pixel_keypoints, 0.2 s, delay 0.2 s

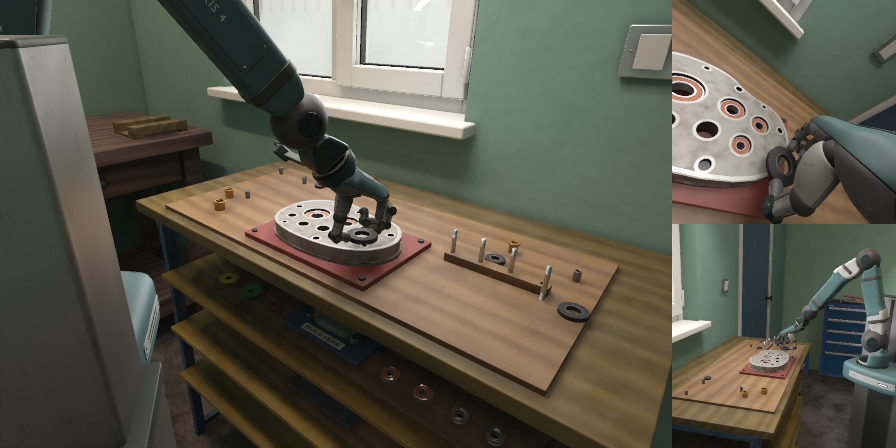R 43 26 710, 0 91 41, 87 -19 44, 29, tips 17 17 107, 16 78 108, 6 44 64. Base. Camera 385, 1 -91 -41

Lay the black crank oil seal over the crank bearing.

R497389623490488618504481614t500503499i501496499m500500500 B500500500
